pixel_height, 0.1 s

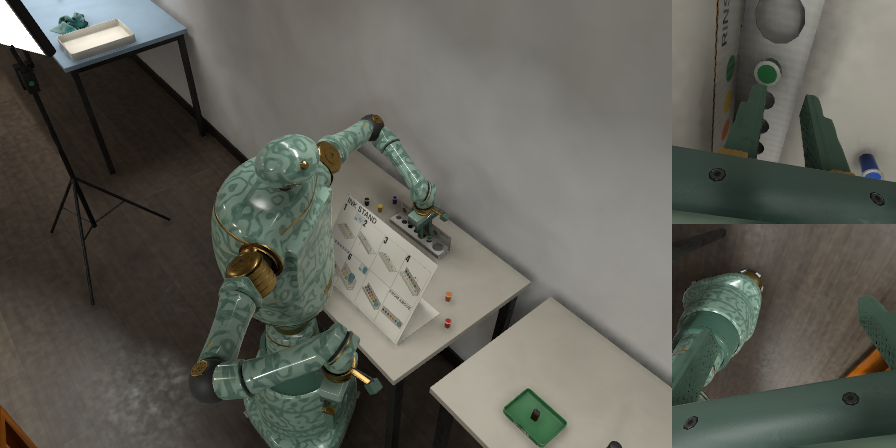R -28 1170 651, 0 100 0, -34 0 -94, 110. L 268 1473 1467, 10 99 7, -78 12 -61, 28. Base. Camera 1541, -2 70 72, 100 3 0

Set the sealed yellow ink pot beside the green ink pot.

R339399371 L412226082498500503500 B500500500
